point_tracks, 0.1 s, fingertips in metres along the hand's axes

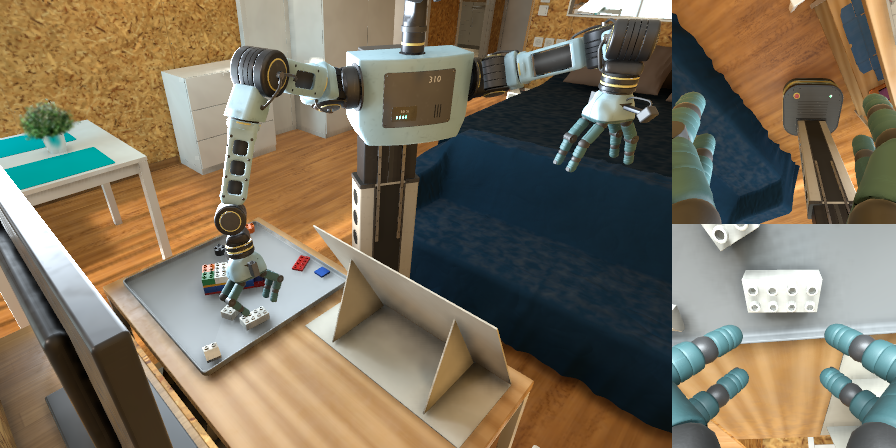R -181 189 978, 19 93 32, 77 -35 53, 54, tips 19 -35 118, 19 35 118, -19 35 118, -19 -35 118. L 520 -132 854, 2 85 52, -97 14 -19, 112, tips 19 66 131, 19 -66 131, -19 -66 131, -19 66 131. Base. Camera 733, -2 -85 -52
0: (242.5, 258.3, 0.939)
1: (242.1, 312.5, 0.958)
2: (270.0, 298.1, 0.998)
3 thumb: (0.019, -0.035, 0.118)
4 index: (0.019, 0.035, 0.118)
5 middle: (-0.019, 0.035, 0.118)
6 ring: (-0.019, -0.035, 0.118)
10: (612.4, 97.2, 0.791)
11: (564.7, 160.8, 0.841)
12: (620.7, 153.7, 0.866)
13 thumb: (0.019, 0.066, 0.131)
14 index: (0.019, -0.066, 0.131)
15 middle: (-0.019, -0.066, 0.131)
16 ring: (-0.019, 0.066, 0.131)
base: (0.000, 0.000, 0.000)

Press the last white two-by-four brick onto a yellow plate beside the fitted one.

0: (243.6, 267.2, 0.952)
1: (243.2, 320.5, 0.971)
2: (270.7, 306.0, 1.010)
3 thumb: (0.019, -0.035, 0.117)
4 index: (0.019, 0.036, 0.118)
5 middle: (-0.019, 0.036, 0.118)
6 ring: (-0.019, -0.035, 0.117)
10: (612.4, 97.2, 0.791)
11: (564.7, 160.9, 0.841)
12: (620.7, 153.8, 0.866)
